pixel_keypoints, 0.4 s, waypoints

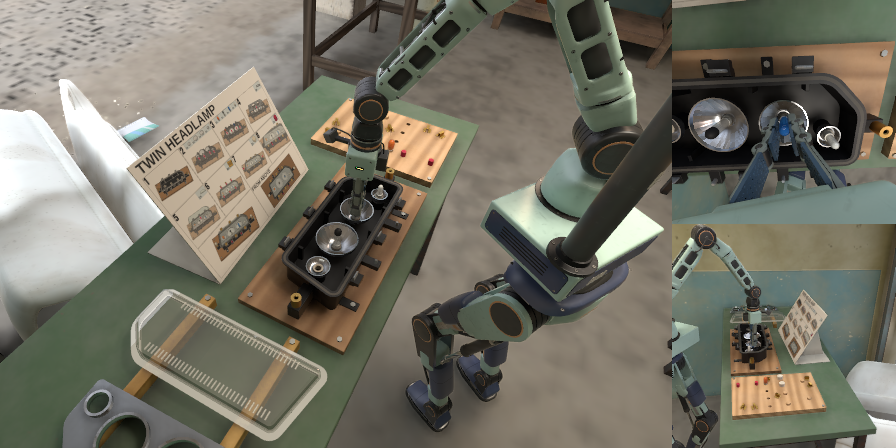R 51 -46 997, -6 66 75, 24 -72 65, 16. Base. Camera 765, 6 -67 -74

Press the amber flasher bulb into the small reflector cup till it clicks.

R525412500519480496522460503 B500500500
